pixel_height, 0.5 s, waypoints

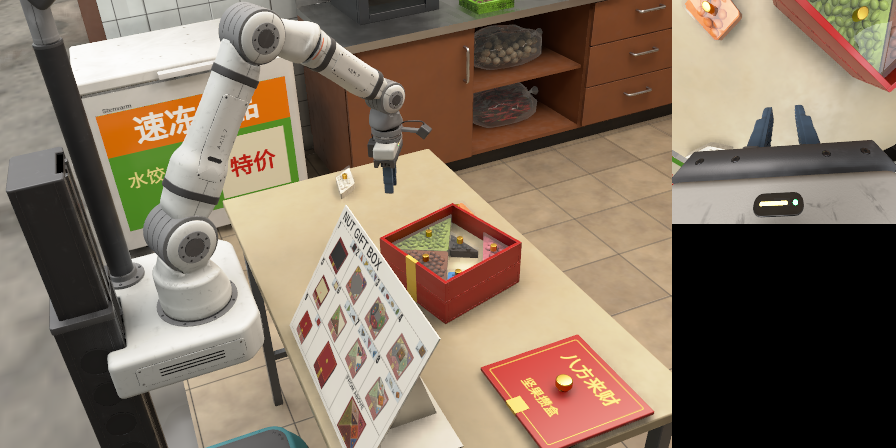R 53 828 1418, 1 100 -1, -25 0 -97, 27. Base. Camera 983, -5 55 84, 100 9 0

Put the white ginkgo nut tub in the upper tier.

R355153149501446502500 B500500500
